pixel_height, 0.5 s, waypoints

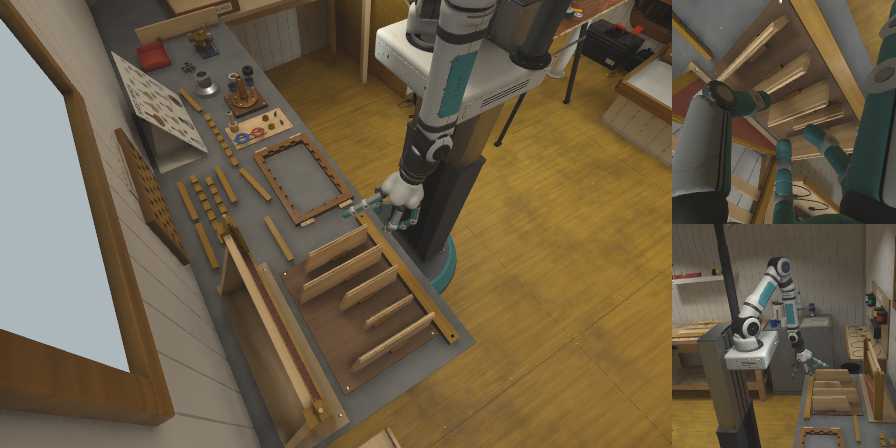R 112 766 502, -30 94 -16, 48 0 -88, 46, tips 0 -34 146, 113 -37 129, 18 24 146, -17 24 146, -113 -37 129. Base. Camera 993, -2 84 54, 100 3 0

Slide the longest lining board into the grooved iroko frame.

R388227176501498497501t500503501i500500499m502501501r498502501l500500499 B500500500
